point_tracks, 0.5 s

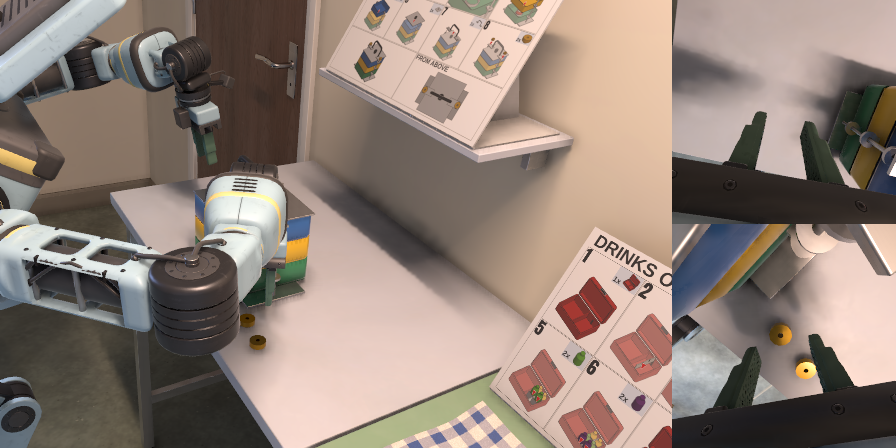R -144 122 1112, -9 87 49, 99 5 9, 50. L -271 -147 1383, 7 82 57, 57 44 -70, 36. Base. Camera 711, 9 -87 -48
0: (251.2, 234.1, 1.054)
1: (228.3, 294.5, 1.109)
2: (270.2, 296.3, 1.115)
10: (194.6, 100.2, 1.314)
11: (211.5, 158.0, 1.363)
12: (199.9, 148.2, 1.402)
base: (0.000, 0.000, 0.000)

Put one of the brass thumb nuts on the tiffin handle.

0: (248.8, 247.2, 1.066)
1: (226.2, 306.6, 1.121)
2: (267.7, 308.3, 1.127)
10: (194.7, 100.3, 1.314)
11: (211.6, 158.2, 1.363)
12: (200.1, 148.4, 1.402)
